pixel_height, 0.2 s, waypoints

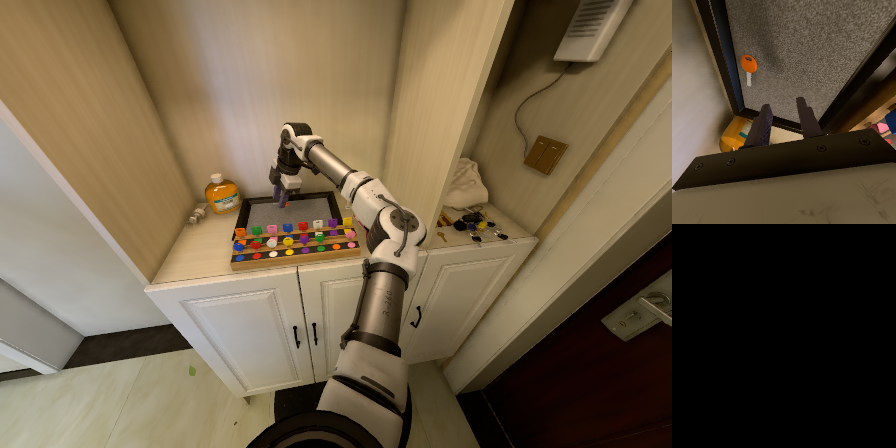R -183 384 619, -37 92 11, 50 30 -81, 34. Base. Head -12 38. Camera 459, 0 61 79, 100 0 0

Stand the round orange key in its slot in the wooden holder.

R280197067488513510500 B500500500 E500500
